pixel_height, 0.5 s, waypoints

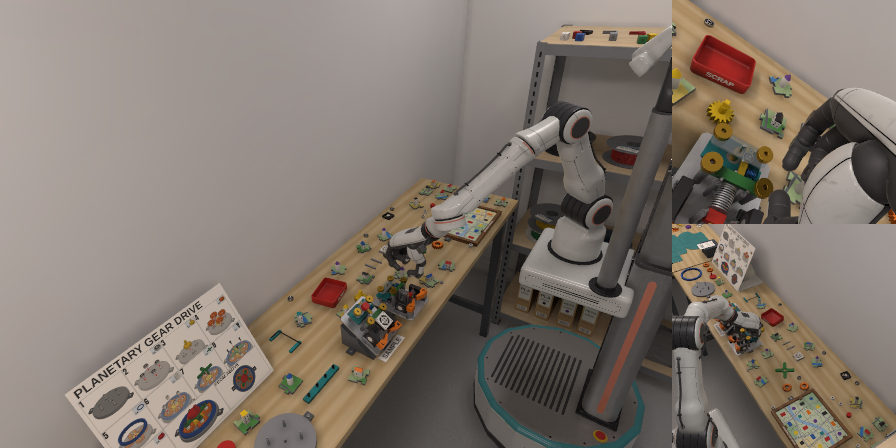R 155 909 1098, 1 100 0, -74 0 67, 13, tips 25 42 155, 25 91 156, 9 62 105, -14 57 94, -30 55 85. Base. Camera 1004, -4 54 84, 100 8 0

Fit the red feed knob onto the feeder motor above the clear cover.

R417240096500512500503t500498500i499502500m500500500r500500500l500500500 B500500500
